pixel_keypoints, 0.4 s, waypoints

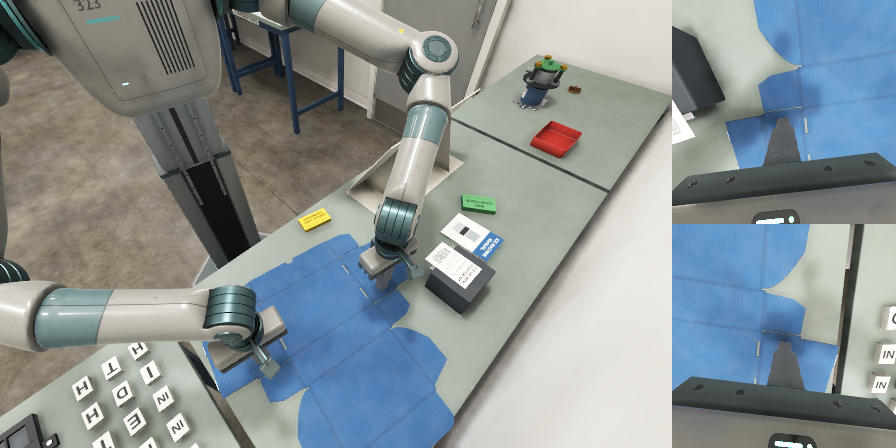R -156 295 656, 1 62 78, -83 44 -34, 0. L 116 153 767, 1 63 78, -84 43 -34, 0. Base. Camera 723, -1 -63 -78

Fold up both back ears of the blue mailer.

R395726364416742385407752383 L588542446573585452579579452 B500500500
